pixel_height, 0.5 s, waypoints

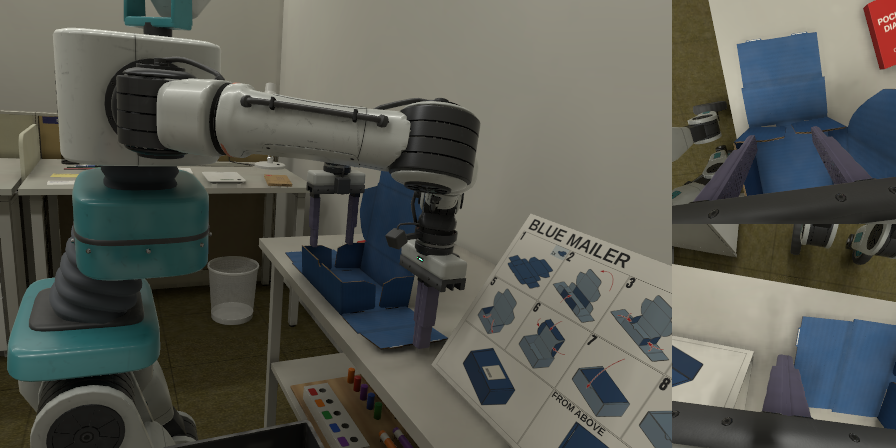R 184 421 811, 0 100 0, -40 0 92, 0. L 19 362 1170, 1 100 0, 92 -1 40, 81. Base. Camera 447, 2 27 96, 100 -8 0

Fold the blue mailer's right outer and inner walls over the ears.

R417325045 L330243073500500500501 B500500500
